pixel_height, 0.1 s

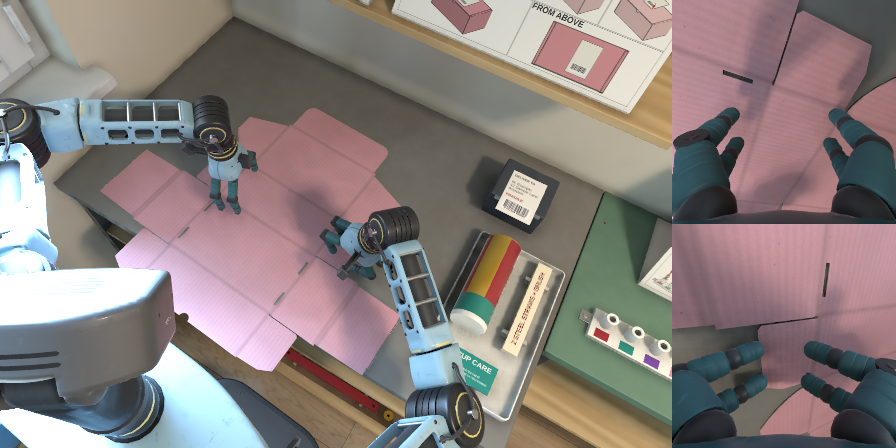R 66 926 438, -31 93 21, -76 -37 53, 34, tips 19 -25 110, 19 25 109, -19 24 109, -19 -24 109. L -166 904 584, 9 100 3, 26 -6 96, 93, tips 19 54 131, 19 -55 131, -19 -55 131, -19 55 131. Base. Camera 940, 5 88 48, 100 -5 0

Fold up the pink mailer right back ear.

R344252015500500500499t500500500i500500500m500500500r500500500 L246192034498523506501i500500499m500500500r500500500 B500500500
